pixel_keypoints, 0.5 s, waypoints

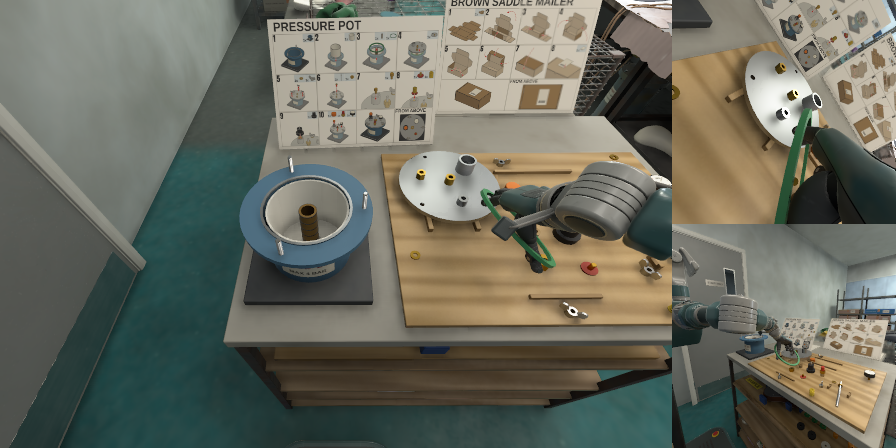R 325 21 577, 25 61 75, -18 -73 66, 96, tips 15 -29 115, 25 131 110, 4 129 119, -10 40 66, -22 39 60. Base. Head 0 52. Camera 542, 0 -62 -79

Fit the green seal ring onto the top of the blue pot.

R661501442671602453633524456t498498499i500501499m500504498r500500500l500500499 B500500500
